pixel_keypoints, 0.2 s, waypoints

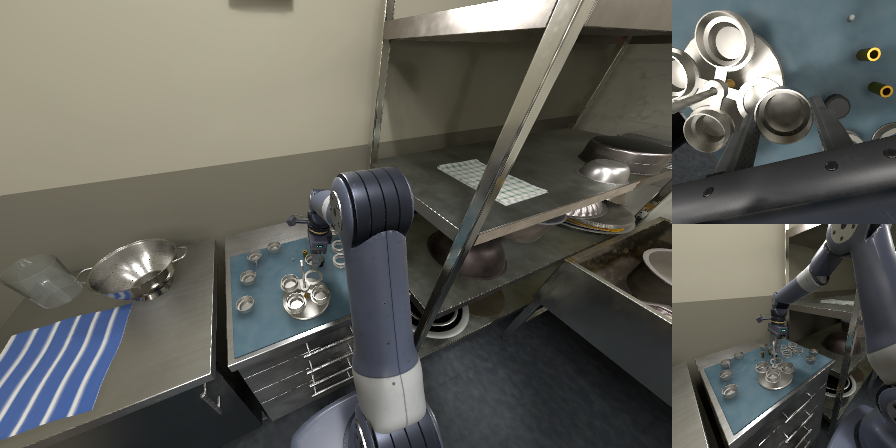R -76 116 757, -17 80 57, -20 -59 78, 52. Base. Camera 671, 0 -79 -61

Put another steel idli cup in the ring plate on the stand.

R480522472477575479475554470 B500500500
